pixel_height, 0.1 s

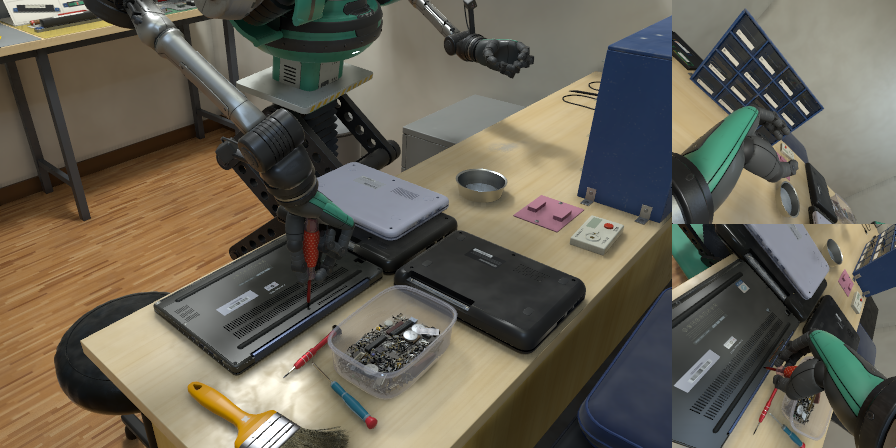R -47 501 704, -9 95 -29, 63 28 72, 9, tips 15 33 124, 24 57 125, 6 56 125, -10 44 56, -22 42 50. L 365 377 1314, -19 2 -98, -98 3 20, 42, tips 15 -18 124, 23 -75 126, 6 -75 125, -10 -40 66, -21 -39 60. Base. Camera 584, -1 51 86, 100 2 0

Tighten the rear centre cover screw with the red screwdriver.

R309274080500519500491t500515495i498491497m500495498r500500500l500500500 L506059207500500500501t500500500i500500500m500500500r500500499l500500500 B500500500
